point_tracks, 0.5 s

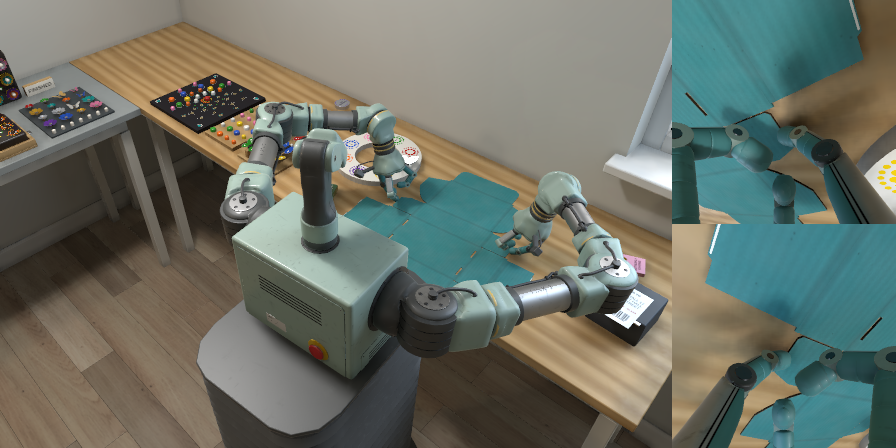R 455 65 1447, -20 60 77, -76 -60 26, 10, tips 0 -1 147, 17 10 108, -17 9 108. L 173 -78 1619, 26 83 50, -74 -16 65, 10, tips 0 1 147, 16 -10 108, -16 -9 108. Base. Camera 1032, -3 -75 -66
0: (533.8, 220.0, 1.354)
1: (516.6, 251.7, 1.443)
2: (506.7, 244.5, 1.451)
3: (0.000, -0.001, 0.147)
4: (0.017, 0.010, 0.108)
5: (-0.017, 0.009, 0.108)
10: (386.3, 159.1, 1.559)
11: (390.8, 195.2, 1.629)
12: (399.4, 196.6, 1.609)
13: (0.000, 0.001, 0.147)
14: (0.016, -0.010, 0.108)
15: (-0.016, -0.009, 0.108)
base: (0.000, 0.000, 0.000)

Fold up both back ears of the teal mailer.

0: (532.3, 210.7, 1.343)
1: (514.9, 243.4, 1.432)
2: (504.8, 236.0, 1.440)
3: (0.000, -0.001, 0.148)
4: (0.017, 0.009, 0.109)
10: (389.1, 152.9, 1.540)
11: (393.5, 189.8, 1.610)
12: (402.4, 191.1, 1.589)
13: (0.000, 0.002, 0.148)
14: (0.016, -0.009, 0.109)
15: (-0.017, -0.009, 0.108)
